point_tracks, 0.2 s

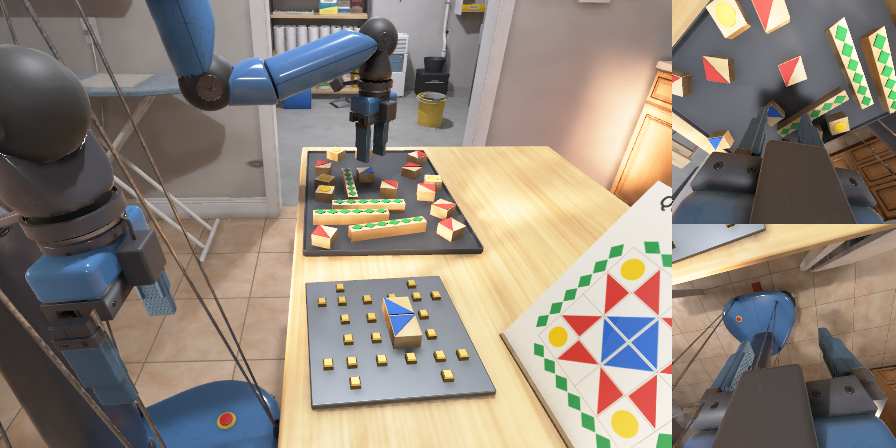R -185 112 385, 9 85 52, 2 52 -85, 94. L 76 -154 876, -1 86 52, -68 37 -63, 45. Base. Camera 406, 1 -85 -52
0: (87.6, 235.8, 0.323)
1: (160.3, 300.3, 0.434)
2: (112.2, 394.6, 0.337)
10: (373.4, 94.6, 0.814)
11: (360.5, 155.6, 0.856)
12: (379.5, 147.7, 0.896)
base: (0.000, 0.000, 0.000)

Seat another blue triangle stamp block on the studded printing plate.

0: (87.7, 235.7, 0.322)
1: (160.4, 300.3, 0.434)
2: (112.3, 394.6, 0.336)
10: (371.3, 88.4, 0.860)
11: (360.2, 146.8, 0.901)
12: (376.1, 138.9, 0.945)
